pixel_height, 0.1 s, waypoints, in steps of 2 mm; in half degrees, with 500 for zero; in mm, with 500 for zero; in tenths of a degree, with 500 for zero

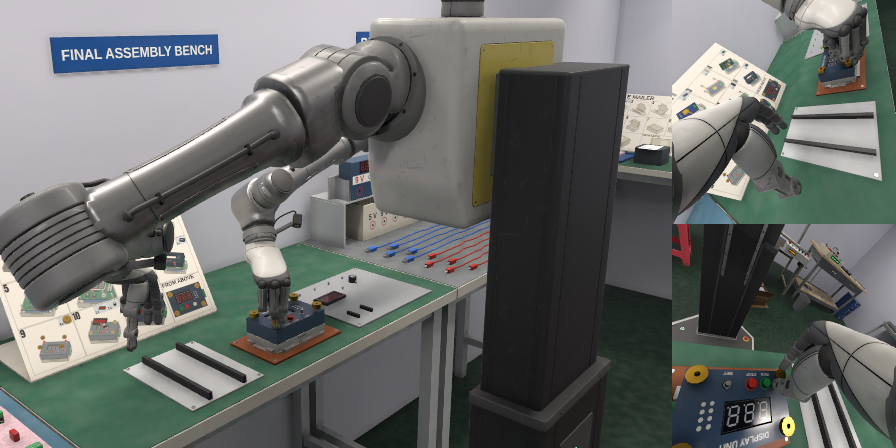R -113 545 1208, 0 100 0, 30 0 -95, 6, tips 16 35 134, 17 66 136, 7 47 74, -11 44 65. L -329 504 1074, 0 100 0, -3 0 -100, 84, tips 11 -1 133, 26 -101 135, 7 -101 135, -11 -43 71. Base. Camera 1418, 0 28 96, 100 0 0

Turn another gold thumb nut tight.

R276317437500483500499t500500500i500500500m500500501r500500501 L143329457500500500501t500501500i500500500m500500500r500500500 B500500500
